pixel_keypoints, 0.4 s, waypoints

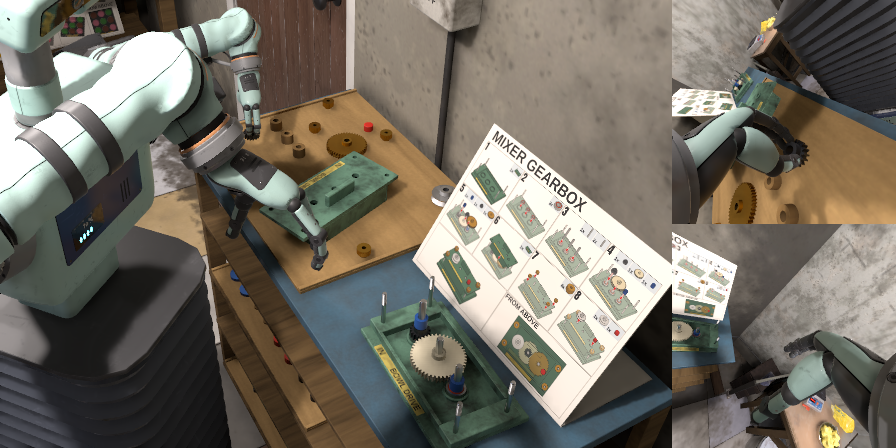R -63 19 798, 0 76 65, 93 24 -28, 81, tips 13 -10 103, 18 89 104, 3 90 105. L -183 -209 1647, 0 75 67, -32 -63 71, 16, tips 13 -25 104, 20 -54 105, 6 -54 105. Base. Camera 1848, 0 -76 -65

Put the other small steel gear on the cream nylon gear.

R433385500 L444317425446389425449397431t501487496i499506498m500506498 B500500500
